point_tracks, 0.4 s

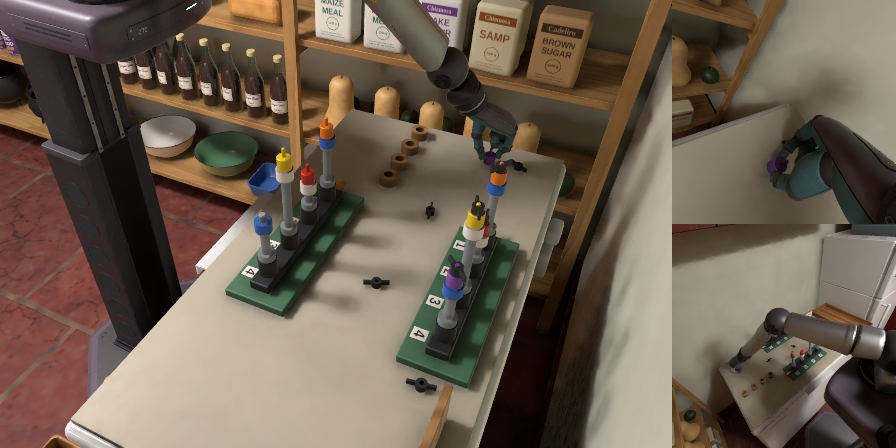R 322 -148 1226, 3 75 66, 100 -7 3, 8, tips 15 31 124, 15 64 125, 6 44 70, -10 40 62, -21 40 56. Base. Camera 739, 0 -75 -66
0: (498.0, 101.3, 1.147)
1: (482.7, 152.7, 1.226)
2: (495.8, 151.9, 1.227)
3: (0.015, 0.031, 0.124)
4: (0.015, 0.064, 0.125)
5: (0.006, 0.044, 0.070)
6: (-0.010, 0.040, 0.062)
7: (-0.021, 0.040, 0.056)
base: (0.000, 0.000, 0.000)

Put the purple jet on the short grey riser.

0: (497.5, 65.5, 1.068)
1: (483.2, 122.8, 1.147)
2: (493.3, 122.1, 1.148)
3: (0.016, 0.041, 0.122)
4: (0.017, 0.055, 0.123)
5: (0.006, 0.044, 0.066)
6: (-0.010, 0.041, 0.058)
7: (-0.021, 0.040, 0.053)
